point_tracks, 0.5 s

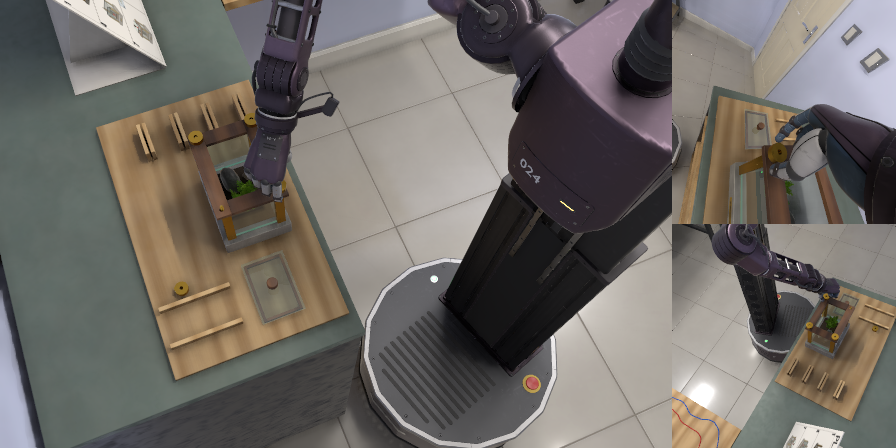R -95 -62 1155, -2 42 91, -25 88 -41, 17, tips 7 17 105, 20 56 105, 5 38 59, -8 35 52, -18 34 47. Base. Camera 2066, 2 -42 -91
0: (272.9, 148.1, 1.046)
1: (280.4, 176.0, 1.162)
2: (273.9, 195.3, 1.147)
3: (0.007, 0.017, 0.105)
4: (0.020, 0.056, 0.105)
5: (0.005, 0.038, 0.059)
6: (-0.008, 0.035, 0.052)
7: (-0.018, 0.034, 0.047)
base: (0.000, 0.000, 0.000)

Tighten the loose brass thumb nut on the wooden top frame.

0: (272.8, 148.1, 1.046)
1: (278.8, 180.3, 1.159)
2: (275.3, 190.7, 1.151)
3: (0.010, 0.032, 0.105)
4: (0.020, 0.040, 0.102)
7: (-0.018, 0.034, 0.046)
